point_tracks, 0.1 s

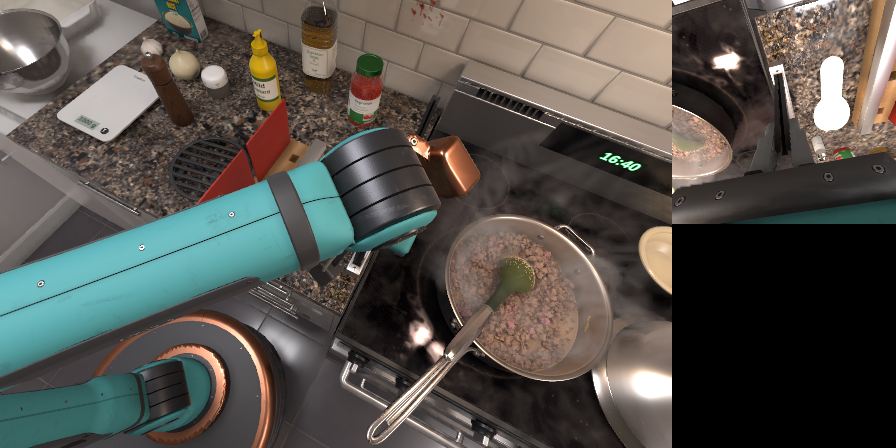R 52 11 473, 8 17 98, -89 -43 15, 15. Camera 1512, 5 -43 -90
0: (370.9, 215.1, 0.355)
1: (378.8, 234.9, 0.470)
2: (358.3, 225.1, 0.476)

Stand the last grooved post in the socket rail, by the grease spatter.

0: (370.4, 215.5, 0.355)
1: (385.2, 238.5, 0.468)
2: (351.4, 222.3, 0.477)
